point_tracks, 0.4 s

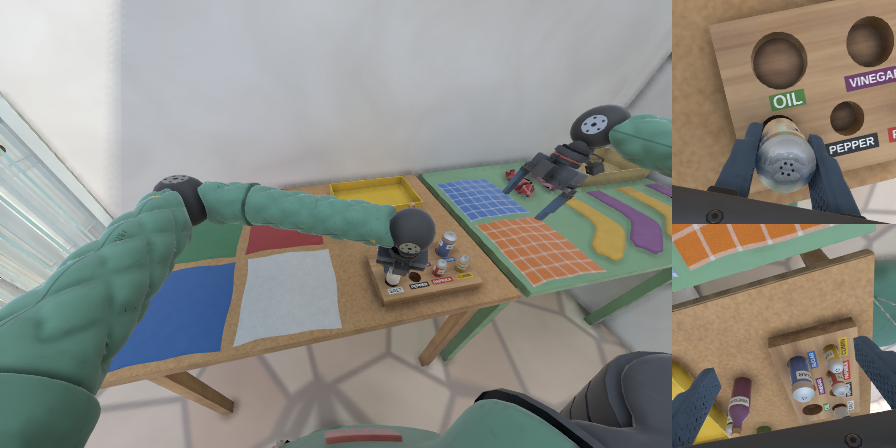R 521 -61 622, -29 74 61, 15 67 -73, 110. L 161 125 610, 7 54 84, 97 15 -18, 35. Base. Head -12 42. Camera 591, 0 -74 -68
0: (561.8, 162.0, 0.549)
1: (506.0, 188.1, 0.670)
2: (542.0, 216.2, 0.575)
10: (402.2, 249.3, 0.510)
11: (404.6, 270.8, 0.605)
12: (383.9, 267.0, 0.615)
base: (0.000, 0.000, 0.000)
head: (-0.210, 0.734)

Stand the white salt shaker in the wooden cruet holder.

0: (561.8, 162.1, 0.549)
1: (506.0, 188.1, 0.670)
2: (542.0, 216.2, 0.575)
10: (401.4, 250.4, 0.512)
11: (402.9, 271.5, 0.608)
12: (384.2, 268.0, 0.617)
